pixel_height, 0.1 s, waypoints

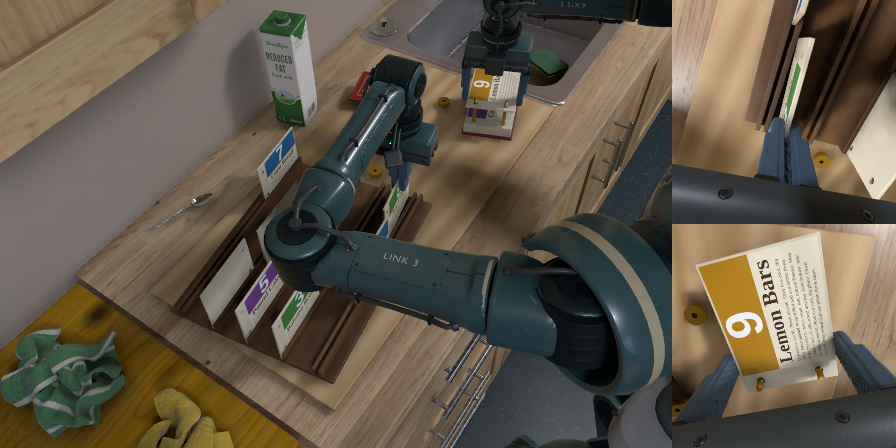R 228 790 970, 0 100 1, 96 0 -29, 89. L 41 779 750, 0 100 1, -92 -1 39, 2. Base. Camera 878, -6 76 65, 100 8 0

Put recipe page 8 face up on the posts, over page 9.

R491097080499500500493 L399177106500501500498 B500500500
